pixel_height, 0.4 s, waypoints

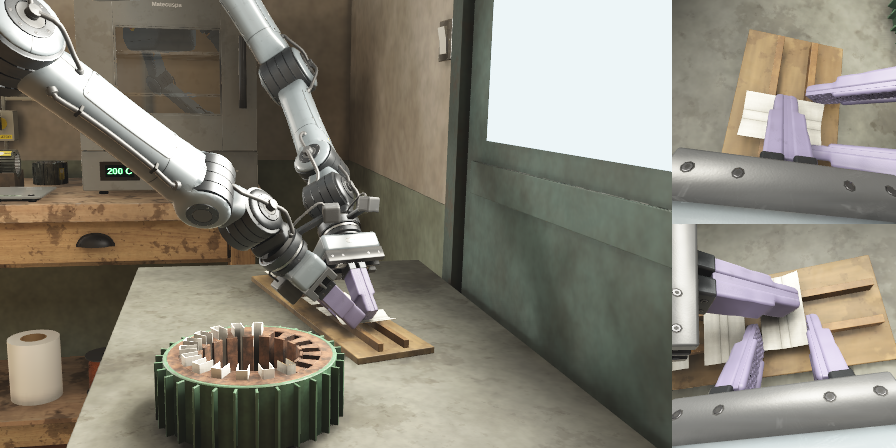R 19 314 1010, 64 71 29, 41 0 -91, 43. L 51 312 1023, 30 71 -64, -91 0 -42, 0. Base. Camera 353, 0 18 98, 100 -1 0

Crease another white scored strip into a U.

R344309042500499500492 L366309039500501499500 B500500500
